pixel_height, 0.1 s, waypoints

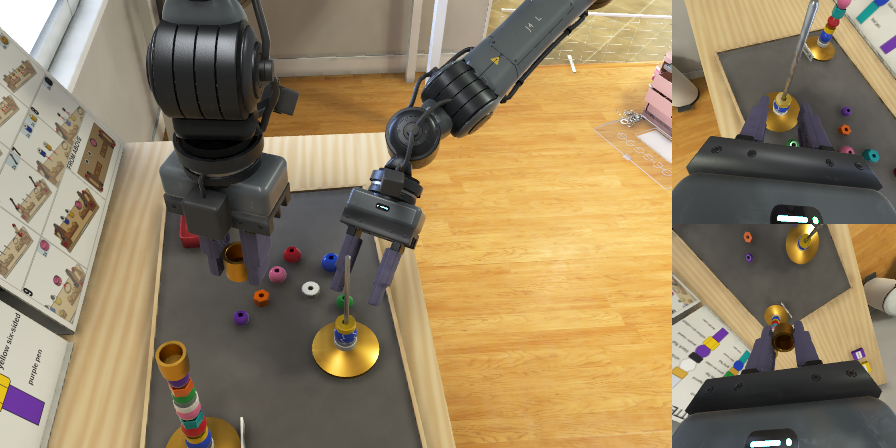R -90 453 398, 0 100 0, 95 0 -31, 29. L 29 639 515, -35 61 -71, -90 0 44, 42. Base. Camera 738, 0 71 70, 100 0 0

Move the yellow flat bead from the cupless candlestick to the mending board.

R238261285500500500471 L356291097500499500500 B500500500
